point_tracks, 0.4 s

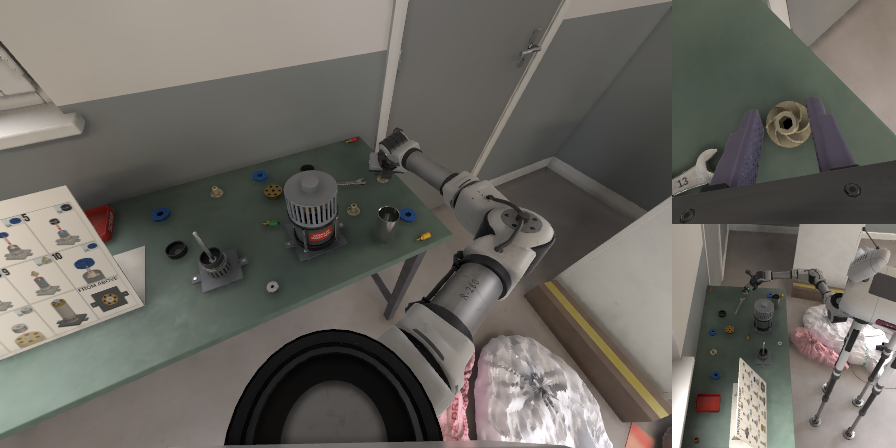R 165 -180 875, 6 8 99, 100 7 -7, 35. Base. Camera 597, 0 -63 -77
0: (387.7, 159.7, 0.756)
1: (374.7, 170.7, 0.877)
2: (390.7, 171.6, 0.873)
base: (0.000, 0.000, 0.000)

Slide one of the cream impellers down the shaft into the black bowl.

0: (387.5, 160.4, 0.758)
1: (379.6, 171.6, 0.878)
2: (385.4, 171.9, 0.877)
